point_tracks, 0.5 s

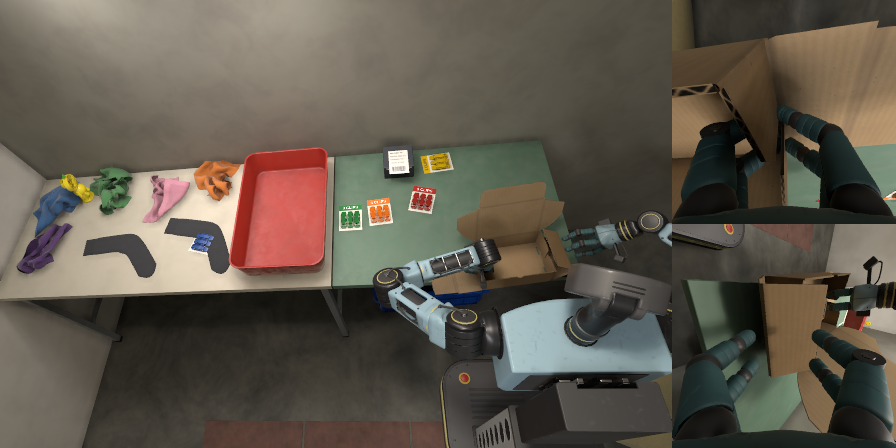R 766 73 1338, -66 35 66, -75 -28 -60, 58, tips 19 -37 131, 19 37 131, -19 37 131, -19 -36 131. L 483 148 1437, 16 28 95, -99 4 15, 0, tips 20 -2 127, 19 -15 127, -19 -7 126, -19 7 125. Base. Camera 1390, -15 -50 -85
0: (613.1, 233.2, 1.259)
1: (576.8, 248.4, 1.362)
2: (567.1, 242.5, 1.315)
3: (0.019, -0.037, 0.131)
4: (0.019, 0.037, 0.131)
5: (-0.019, 0.037, 0.131)
6: (-0.019, -0.036, 0.131)
10: (480.0, 258.6, 1.323)
11: (471.0, 265.6, 1.438)
12: (477.0, 265.4, 1.435)
13: (0.020, -0.002, 0.127)
14: (0.019, -0.015, 0.127)
15: (-0.019, -0.007, 0.126)
16: (-0.019, 0.007, 0.125)
base: (0.000, 0.000, 0.000)

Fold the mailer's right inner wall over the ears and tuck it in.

0: (608.0, 237.1, 1.313)
1: (568.6, 253.1, 1.392)
2: (565.9, 244.7, 1.334)
6: (-0.019, -0.037, 0.131)
10: (479.8, 259.9, 1.329)
11: (470.6, 266.6, 1.445)
12: (476.6, 266.5, 1.442)
13: (0.021, -0.009, 0.123)
14: (0.019, 0.001, 0.121)
15: (-0.019, 0.004, 0.119)
16: (-0.019, -0.005, 0.118)
